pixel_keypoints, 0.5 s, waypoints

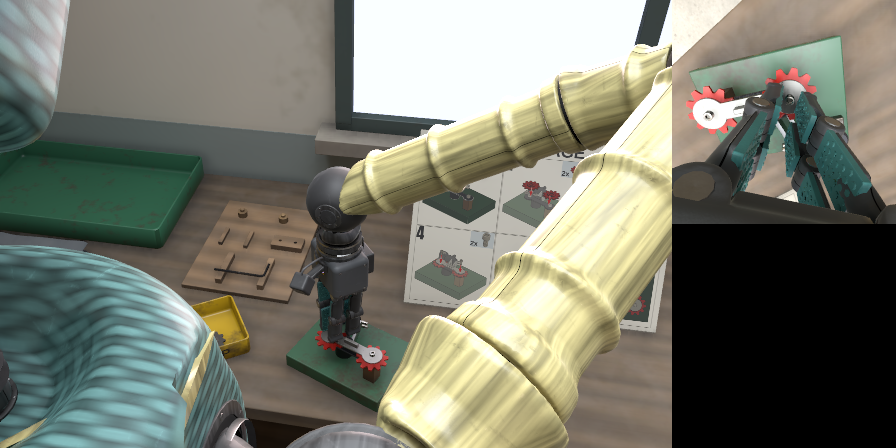R 6 149 1098, 1 79 62, -45 -55 71, 15. Camera 897, -1 -78 -62

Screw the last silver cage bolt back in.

R495552506508642514486637498
